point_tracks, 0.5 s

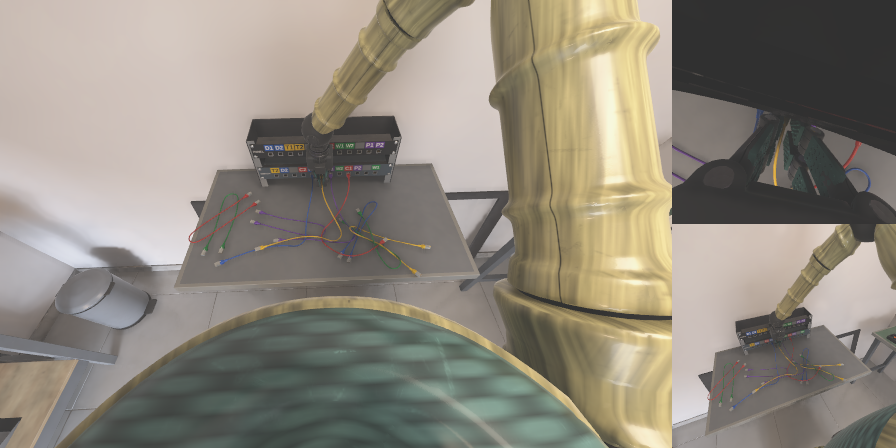R -52 -164 849, -1 39 92, 100 -3 3, 11. Base. Head -3 54. Camera 674, 0 -59 -81
0: (318.8, 155.4, 0.739)
1: (316.1, 177.4, 0.849)
2: (324.9, 177.2, 0.850)
base: (0.000, 0.000, 0.000)
head: (-0.048, 0.940)

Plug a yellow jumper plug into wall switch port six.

0: (318.9, 155.4, 0.736)
1: (314.0, 177.6, 0.846)
2: (327.1, 177.2, 0.847)
